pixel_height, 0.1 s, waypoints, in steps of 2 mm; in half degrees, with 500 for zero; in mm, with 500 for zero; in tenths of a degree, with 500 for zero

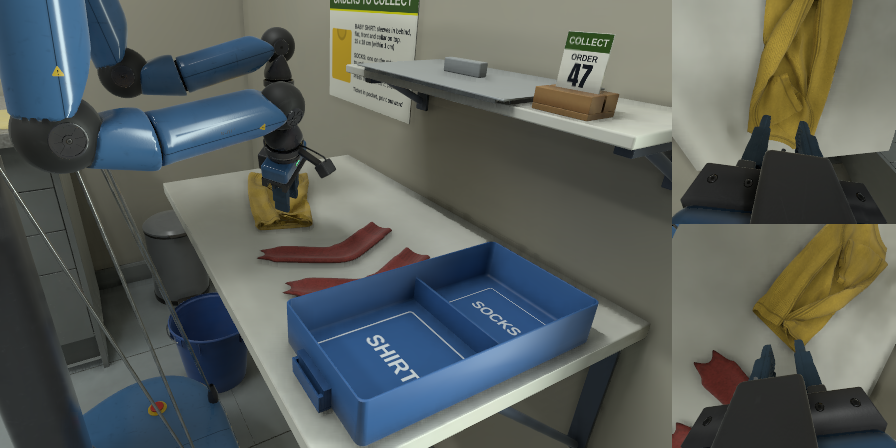R -94 360 849, -4 90 43, 34 -39 85, 29. L -128 320 1081, -1 100 1, -99 -1 -15, 36. Base. Camera 1257, 1 44 90, 100 -1 0

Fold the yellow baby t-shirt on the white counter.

R286193454494514506505 L280144468500500498500 B500500500
